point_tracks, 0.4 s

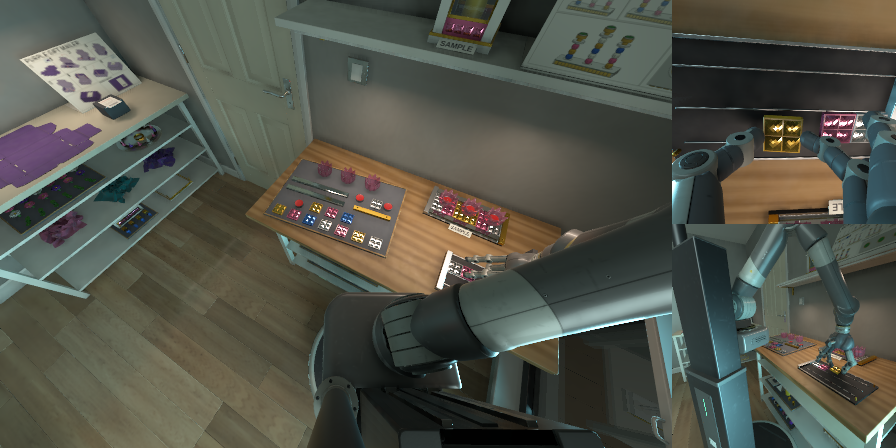R 566 200 784, -7 49 87, -87 -45 18, 42, tips 0 -36 176, 30 99 175, 0 30 177, -30 108 170. Camera 825, 0 -53 -85
0: (524.4, 269.6, 0.680)
1: (505.6, 284.6, 0.778)
2: (487.9, 275.8, 0.790)
3: (0.000, -0.036, 0.176)
4: (0.030, 0.099, 0.175)
5: (0.000, 0.030, 0.177)
6: (-0.030, 0.108, 0.170)

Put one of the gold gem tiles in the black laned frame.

0: (519.4, 270.6, 0.695)
1: (499.9, 284.4, 0.794)
2: (486.7, 277.8, 0.803)
3: (0.000, -0.023, 0.173)
5: (0.000, 0.013, 0.173)
